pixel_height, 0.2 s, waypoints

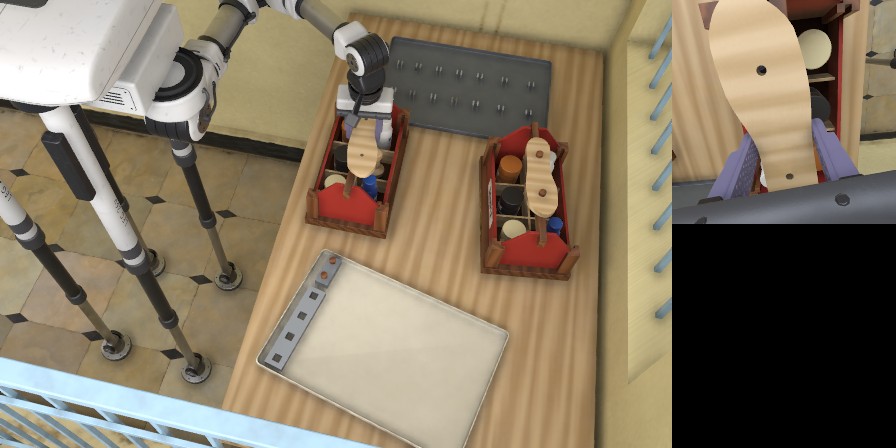R 58 1088 899, 0 100 -1, -99 0 10, 50. Base. Camera 1279, 0 85 52, 100 0 0

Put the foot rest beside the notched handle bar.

R361124183501514500490 B500500500
